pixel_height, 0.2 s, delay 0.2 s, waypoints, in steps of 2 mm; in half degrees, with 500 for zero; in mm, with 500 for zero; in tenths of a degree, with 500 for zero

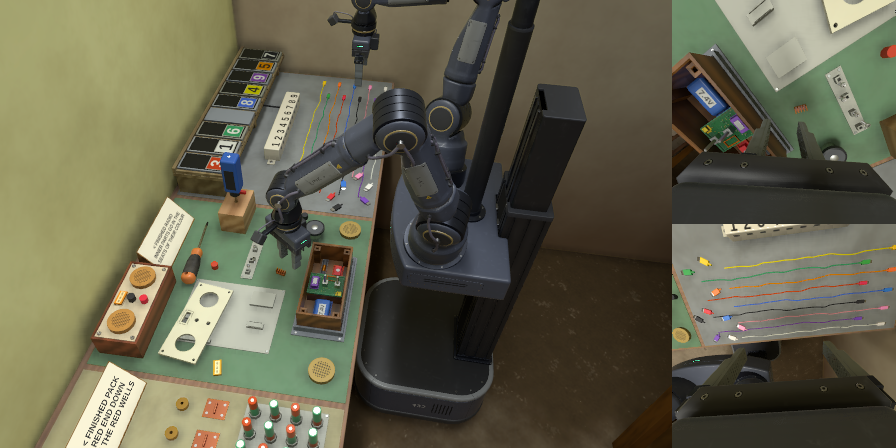R 87 798 1381, 0 100 0, 17 0 99, 110. L -97 984 821, 0 100 0, -69 0 72, 38. Base. Camera 1890, 1 72 69, 100 -2 0

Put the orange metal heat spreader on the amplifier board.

R360070546 L281256447500468500500 B500500500
